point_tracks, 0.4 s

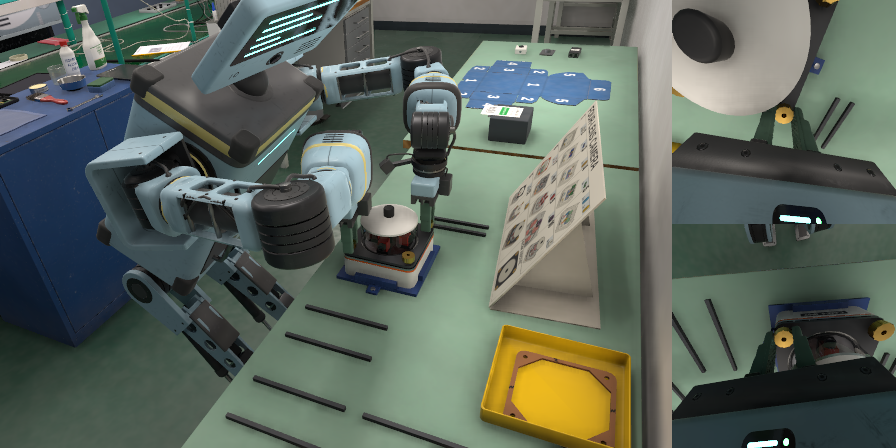R 29 38 1071, 7 83 55, 28 -54 79, 24. L 193 -5 1115, 7 83 55, 36 -54 77, 22. Base. Camera 700, -7 -83 -55
0: (345.6, 190.3, 1.006)
1: (346.5, 247.8, 1.054)
2: (352.0, 235.5, 1.089)
10: (428.0, 170.3, 1.049)
11: (428.7, 215.4, 1.131)
12: (424.2, 226.1, 1.098)
base: (0.000, 0.000, 0.000)

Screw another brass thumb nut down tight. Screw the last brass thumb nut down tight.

0: (345.7, 190.5, 1.005)
1: (337.2, 245.3, 1.063)
2: (361.2, 237.8, 1.079)
10: (428.2, 170.3, 1.049)
11: (438.7, 217.7, 1.121)
12: (414.1, 223.8, 1.108)
